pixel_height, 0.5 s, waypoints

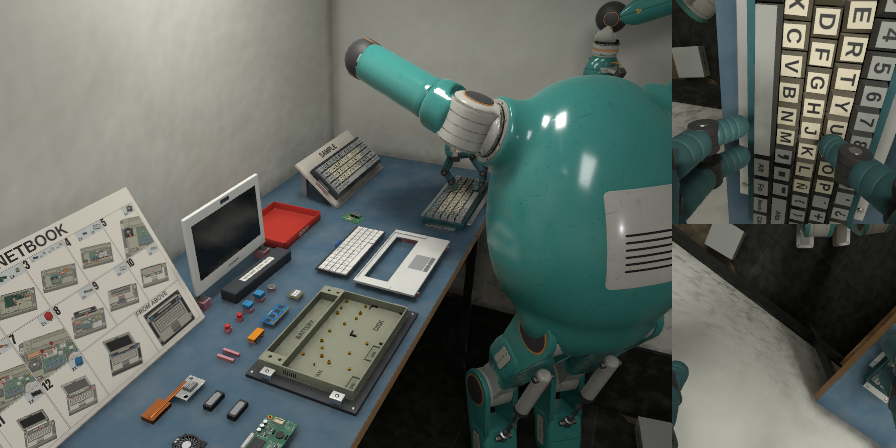R 653 447 1445, 0 100 0, -97 0 -25, 126, tips 0 -75 146, 12 74 147, -12 74 147. L 350 652 1465, 21 98 -1, -89 19 42, 46, tips 0 32 145, 12 -31 146, -12 -31 146. Base. Camera 710, -1 46 89, 100 2 0

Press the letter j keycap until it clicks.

R592112263 L470192037500500500499t500500500i500500500m500500500
